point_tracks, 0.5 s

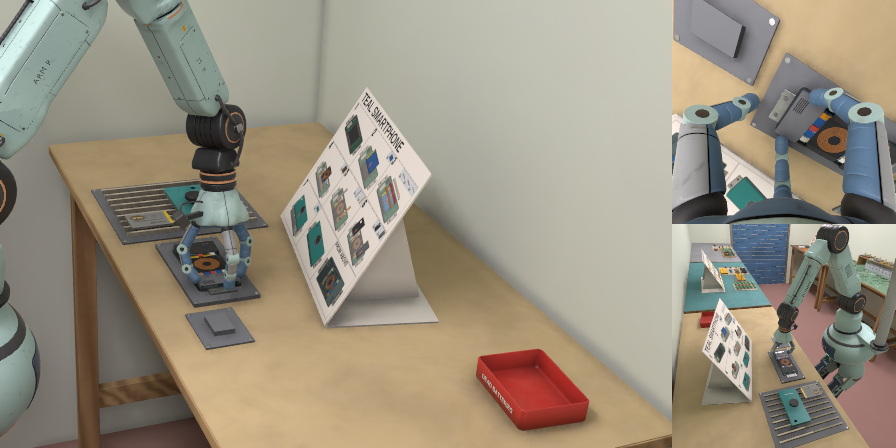R -190 85 1862, 1 97 26, -40 -23 89, 66, tips 0 -40 146, 39 17 146, -38 18 146. Base. Camera 907, 7 -90 -42
0: (218.0, 204.0, 1.831)
1: (228.6, 281.3, 1.824)
2: (212.6, 267.1, 1.900)
3: (0.000, -0.040, 0.146)
4: (0.039, 0.017, 0.146)
5: (-0.038, 0.018, 0.146)
base: (0.000, 0.000, 0.000)

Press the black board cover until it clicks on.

0: (217.9, 204.2, 1.831)
1: (230.3, 282.9, 1.815)
2: (211.1, 266.3, 1.908)
3: (0.000, -0.049, 0.147)
4: (0.043, 0.025, 0.147)
5: (-0.044, 0.026, 0.147)
